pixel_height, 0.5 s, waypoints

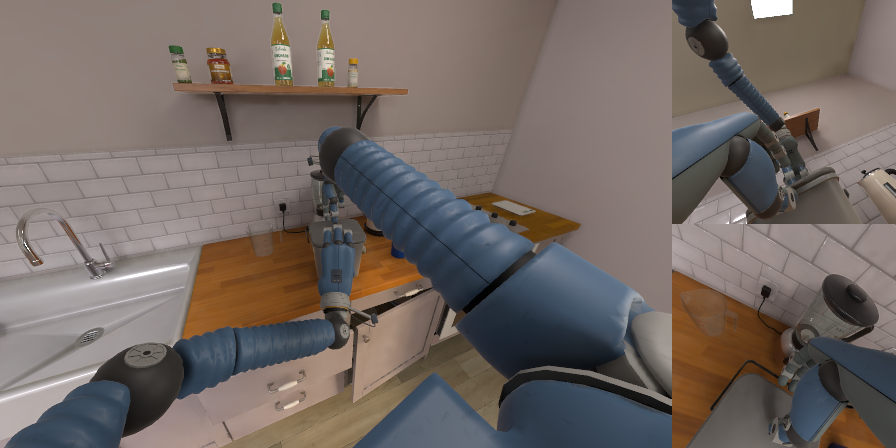R -15 449 888, 8 93 -37, -19 37 91, 66, tips 27 29 198, 42 121 200, 11 121 199, -18 65 107. L 25 457 696, 0 15 99, 0 99 -15, 44, tips 26 -40 198, 37 -109 200, 7 -110 199, -22 -111 194. Camera 674, 0 48 88, 100 0 0

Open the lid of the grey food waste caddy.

R333222217500500500499t500500500i500500500m500500500r500500499 L340237224498500500499t500500500i500500500m500501500r500499500
